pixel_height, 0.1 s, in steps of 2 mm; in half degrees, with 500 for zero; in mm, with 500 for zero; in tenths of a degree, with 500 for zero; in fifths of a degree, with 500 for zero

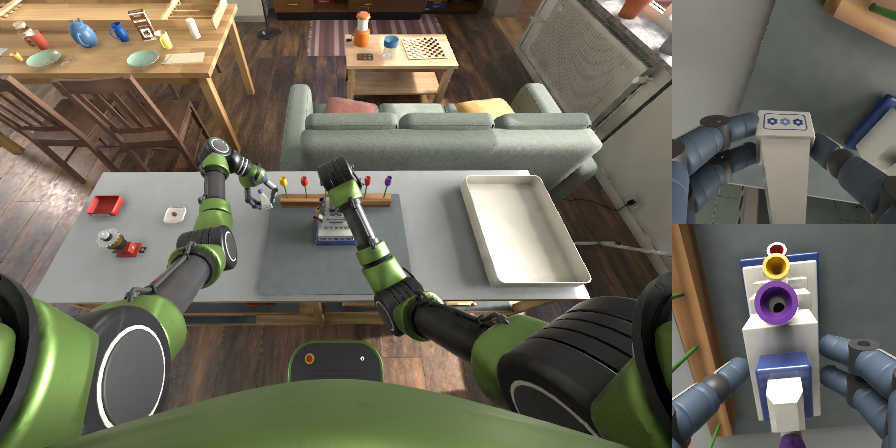R 1 720 487, 1 100 -2, 1 -2 -100, 46, tips 0 -31 145, 12 31 147, -12 31 147. L -255 775 530, 17 96 -24, 95 -9 31, 30, tips 0 24 145, 12 -24 146, -12 -23 146. Base. Head 0 60. Camera 1734, 0 87 49, 100 0 0

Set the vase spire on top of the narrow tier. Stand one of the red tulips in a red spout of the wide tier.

R335197521500501500514t500492500i500506500m500506500 L276196502499507500485t500480493i500517494m500520493 B500500500
